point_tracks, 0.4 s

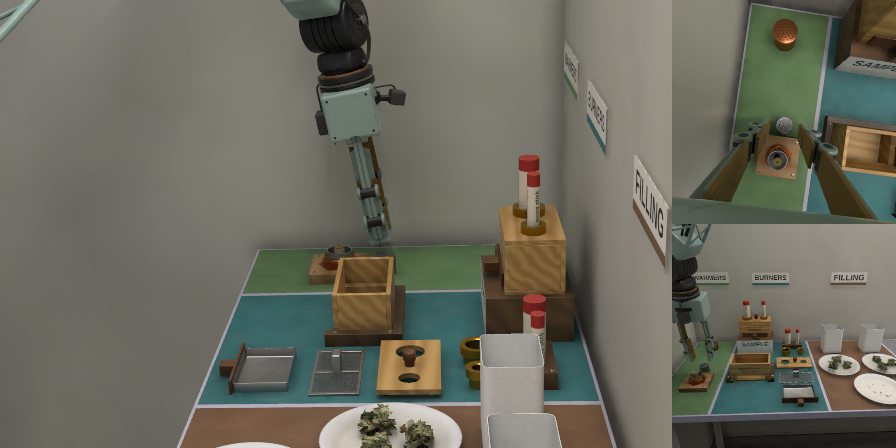R 71 -1 1860, 22 92 31, -8 34 -94, 56. Camera 706, -5 -94 -33
0: (362.4, 154.3, 1.822)
1: (378.6, 215.0, 1.896)
2: (376.7, 230.3, 1.824)

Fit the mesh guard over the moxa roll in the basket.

0: (379.6, 161.9, 1.825)
1: (383.7, 223.7, 1.899)
2: (381.9, 239.1, 1.828)
